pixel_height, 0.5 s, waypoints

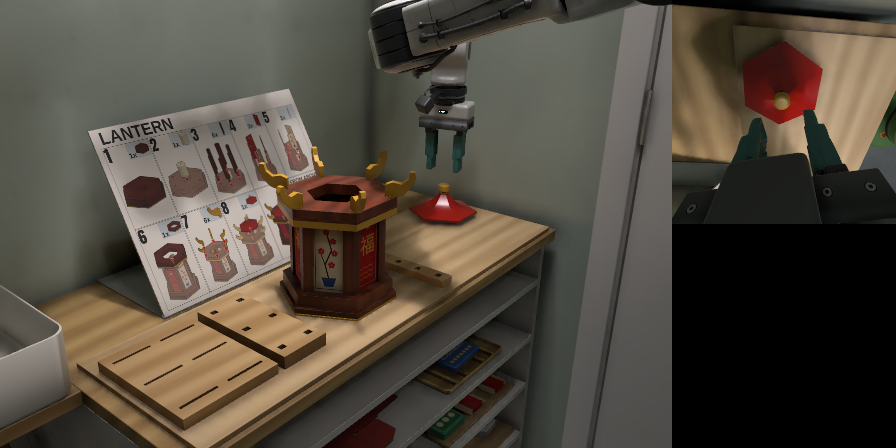R 210 407 1307, 0 100 -2, 89 0 -45, 42. Base. Camera 527, 0 38 93, 100 1 0

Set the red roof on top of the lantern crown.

R444176090502499500500 B500500500
